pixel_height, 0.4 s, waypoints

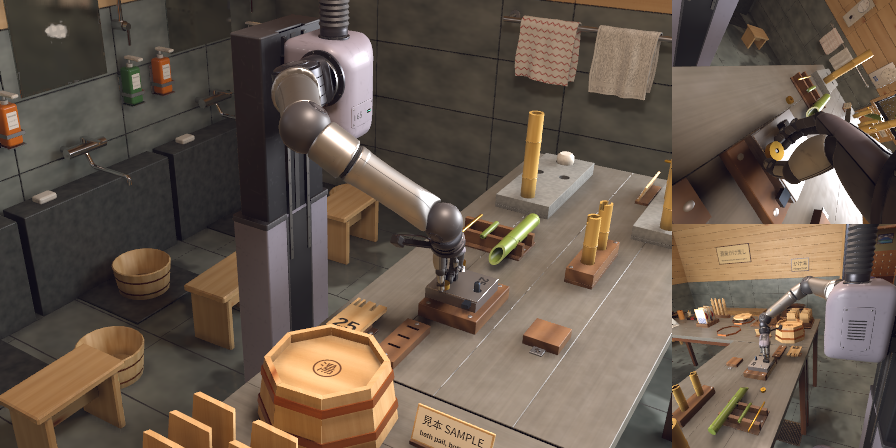R 209 803 1362, 0 100 -1, 37 1 93, 24, tips 14 21 104, 20 57 105, 5 58 105, -8 36 48. Base. Camera 874, 0 44 90, 100 0 0

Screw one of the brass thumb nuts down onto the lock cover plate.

R443280072502374500502t499499500i500501500m500501500r500499504 B500500500
